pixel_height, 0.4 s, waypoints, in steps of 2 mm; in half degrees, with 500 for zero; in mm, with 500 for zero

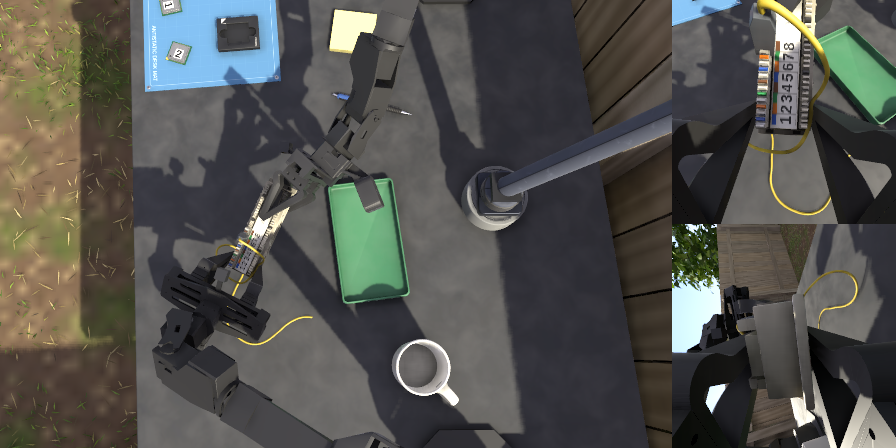R -100 885 194, -67 25 -70, 17 97 18, 26. L -141 904 121, 30 69 66, 90 3 -44, 41. Camera 1836, 0 98 20, 100 0 0

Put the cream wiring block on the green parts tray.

R270213475500500500534 L243265465499500500490
